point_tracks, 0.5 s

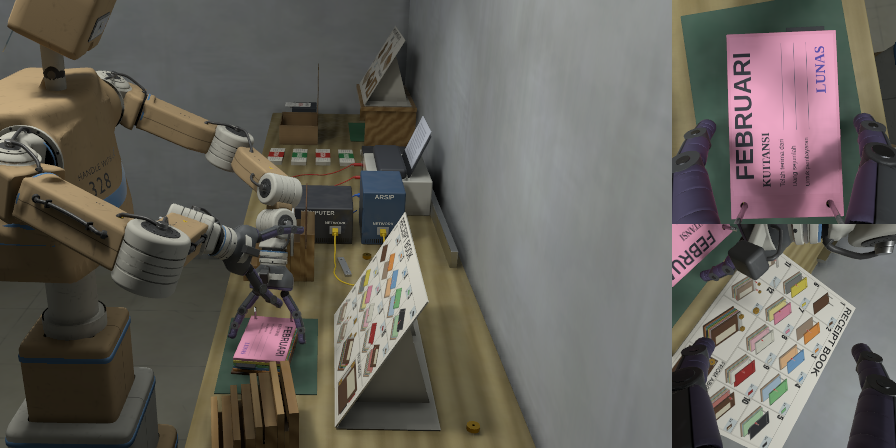R -95 81 1468, 69 29 66, 27 -95 14, 126, tips 0 -74 146, 0 74 147. L -144 234 1592, -7 100 -6, -99 -7 9, 126, tips 0 75 146, 0 -74 146. Base. Camera 859, 2 -93 -37
0: (238.3, 247.7, 1.388)
1: (275.5, 300.8, 1.457)
2: (296.7, 228.8, 1.478)
3: (0.000, -0.074, 0.146)
4: (0.000, 0.074, 0.147)
10: (271.0, 276.9, 1.599)
11: (232.6, 331.0, 1.599)
12: (300.9, 336.6, 1.586)
13: (0.000, 0.075, 0.146)
14: (0.000, -0.074, 0.146)
base: (0.000, 0.000, 0.000)

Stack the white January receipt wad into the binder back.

0: (238.3, 247.8, 1.388)
1: (275.5, 300.9, 1.457)
2: (296.7, 228.8, 1.478)
3: (0.000, -0.075, 0.146)
10: (270.9, 254.5, 1.595)
11: (232.4, 308.7, 1.595)
12: (300.9, 314.1, 1.582)
